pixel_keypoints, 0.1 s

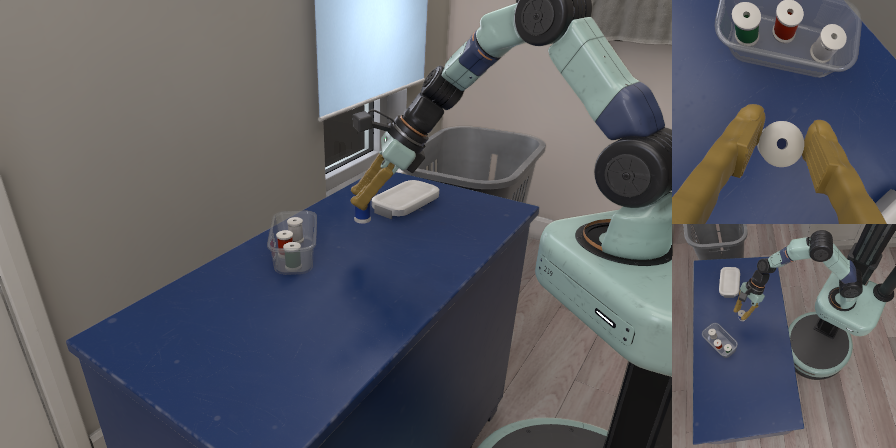R 45 -51 935, -55 72 41, 4 -47 88, 29. Camera 502, -3 -89 -46

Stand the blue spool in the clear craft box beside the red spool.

R534372504494461503494445499
